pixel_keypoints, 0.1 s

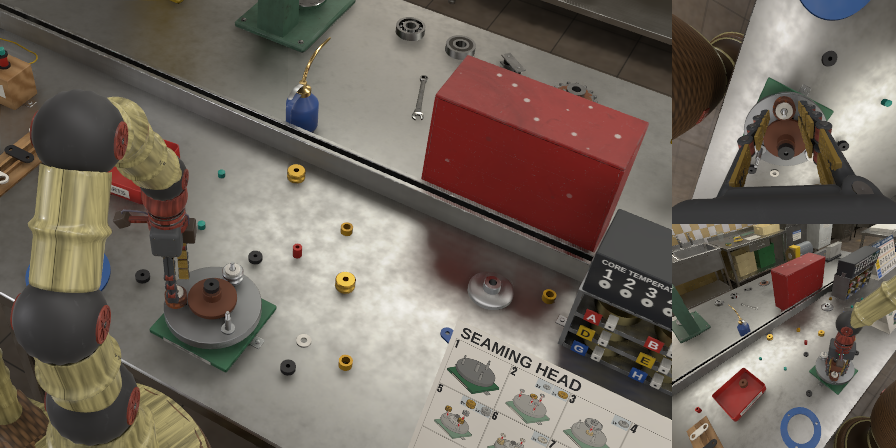R -303 109 1720, -5 68 73, 0 -73 68, 47. Base. Camera 1467, 5 -68 -73

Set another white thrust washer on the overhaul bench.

R334528505337612505341571504 B500500500
